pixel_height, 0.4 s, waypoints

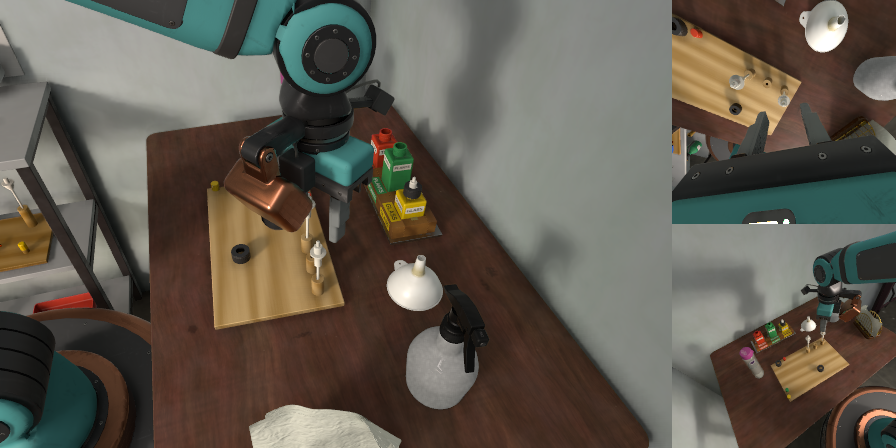R -13 378 392, 0 100 0, 80 0 -60, 45. Camera 522, 1 70 72, 100 -2 0

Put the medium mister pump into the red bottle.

R317228129500500500488
